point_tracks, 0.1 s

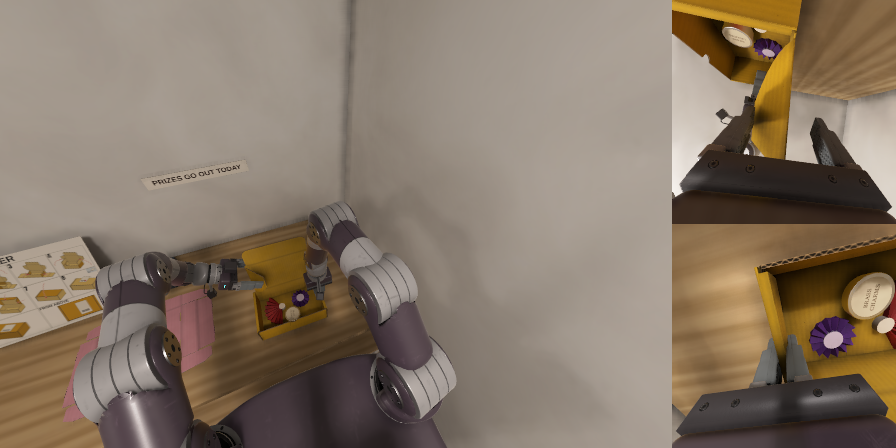R -66 265 881, 0 70 71, -94 24 -24, 13. L -277 178 794, 83 13 54, -34 -67 67, 79. Base. Camera 859, 0 -71 -71
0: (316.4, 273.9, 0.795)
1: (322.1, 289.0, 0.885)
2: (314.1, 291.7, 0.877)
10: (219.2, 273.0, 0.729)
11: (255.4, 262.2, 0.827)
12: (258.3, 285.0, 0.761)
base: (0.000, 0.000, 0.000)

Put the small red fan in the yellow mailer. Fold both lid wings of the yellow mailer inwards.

0: (316.5, 274.6, 0.797)
1: (320.7, 290.1, 0.885)
2: (315.7, 291.8, 0.880)
10: (219.1, 273.1, 0.729)
11: (255.3, 262.2, 0.827)
12: (258.3, 284.8, 0.762)
